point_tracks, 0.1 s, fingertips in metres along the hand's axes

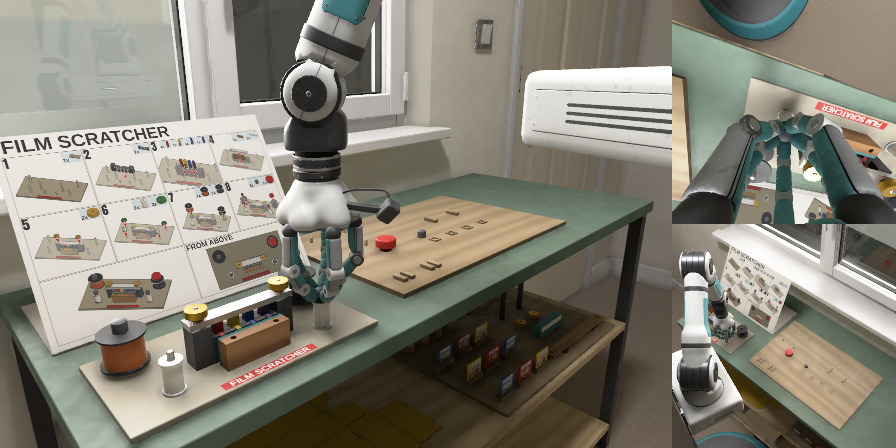R -20 84 670, 2 95 30, -100 5 -9, 12, tips 0 -14 146, 15 -6 146, 9 12 146, -8 10 146, -11 -4 146. Base. Camera 1103, -2 -96 -29
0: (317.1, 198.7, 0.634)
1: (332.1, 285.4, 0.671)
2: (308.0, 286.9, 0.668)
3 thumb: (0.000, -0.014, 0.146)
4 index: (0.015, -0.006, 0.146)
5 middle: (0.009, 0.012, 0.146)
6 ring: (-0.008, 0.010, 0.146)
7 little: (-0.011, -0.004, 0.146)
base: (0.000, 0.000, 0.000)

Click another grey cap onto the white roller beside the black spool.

0: (317.1, 198.0, 0.634)
1: (327.7, 285.1, 0.670)
2: (312.6, 286.0, 0.668)
3 thumb: (0.000, -0.001, 0.139)
4 index: (-0.003, 0.000, 0.135)
5 middle: (-0.002, -0.003, 0.135)
6 ring: (0.004, -0.003, 0.136)
7 little: (0.005, 0.001, 0.136)
